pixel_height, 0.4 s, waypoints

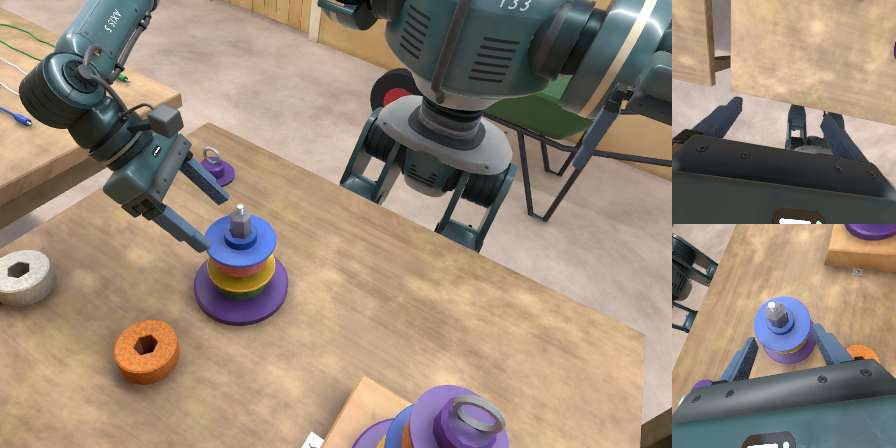R -107 421 404, 67 74 -5, -8 0 -100, 77. L 372 264 375, 0 100 0, -86 0 50, 110. Base. Camera 567, 10 71 70, 99 -14 0

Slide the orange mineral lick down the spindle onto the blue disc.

R161226157500528500515 L637177303 B500500500
